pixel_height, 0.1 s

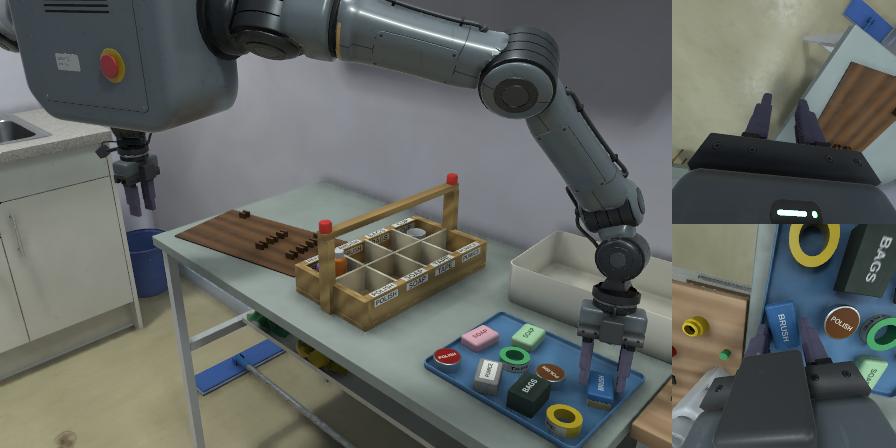R 415 630 786, -8 98 -19, -92 0 40, 45. L -474 520 1314, 0 100 0, 51 1 86, 34. Base. Camera 666, -1 40 92, 100 3 0

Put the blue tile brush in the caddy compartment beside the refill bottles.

R600381030500500500500 L142207147 B500500500
